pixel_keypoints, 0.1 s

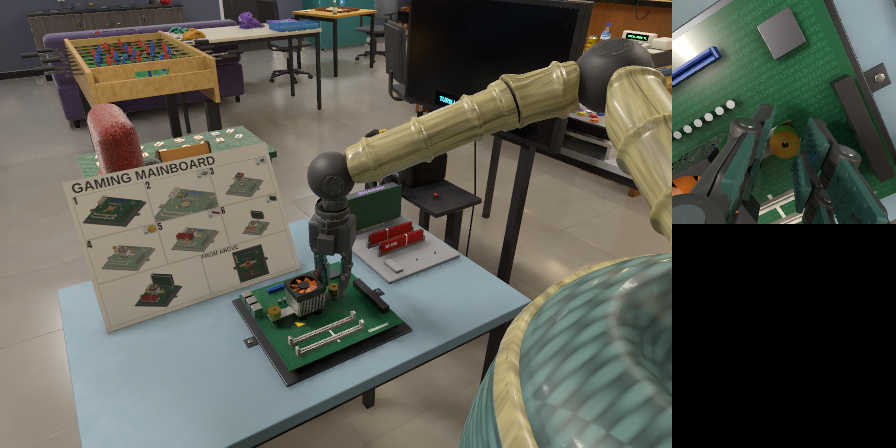R -5 116 979, 1 87 49, 96 12 -24, 27. Base. Camera 651, -1 -87 -49

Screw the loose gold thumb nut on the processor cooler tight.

R496507500486587491508582510 B500500500
